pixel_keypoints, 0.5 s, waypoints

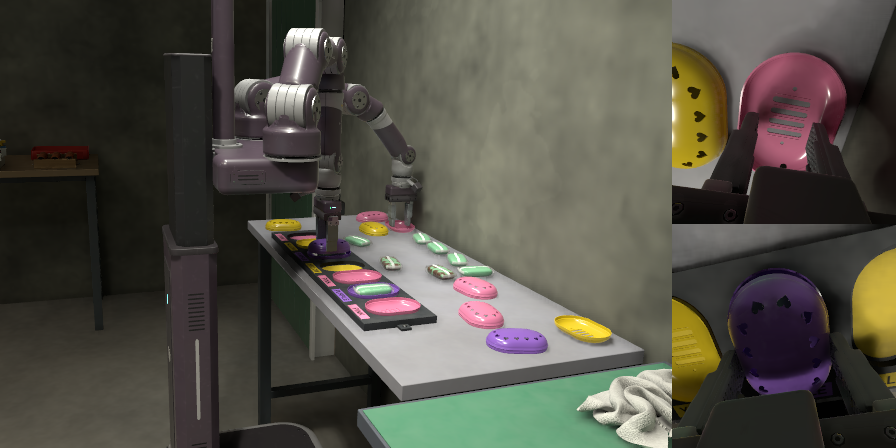R -26 51 1796, -3 97 23, 33 23 -92, 77. L 209 -6 2162, -3 97 24, 95 -5 30, 44. Base. Camera 520, 3 -97 -23

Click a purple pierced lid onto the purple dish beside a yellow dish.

R490467501485525499495537505 L565442501579494504547496497 B500500500
